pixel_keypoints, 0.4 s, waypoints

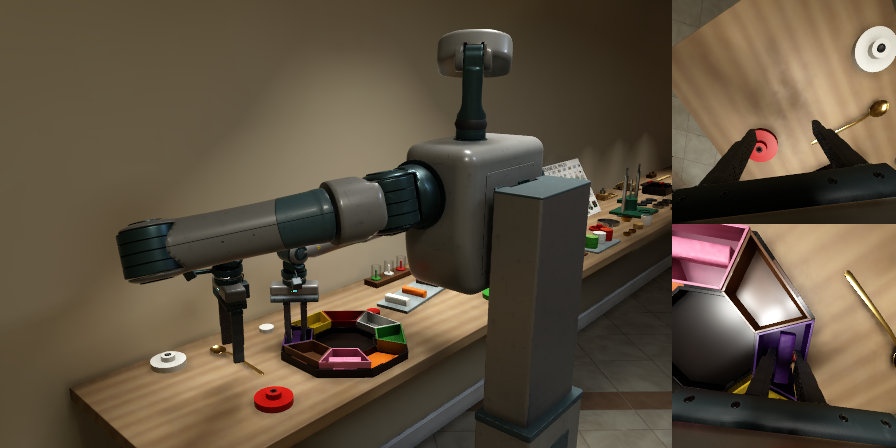R -109 319 1678, 2 97 26, -100 2 0, 28. L -242 290 1421, 2 97 25, -41 -22 88, 95. Base. Camera 764, -1 -97 -26

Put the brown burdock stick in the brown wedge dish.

R460579494471640494453640494 L393612500
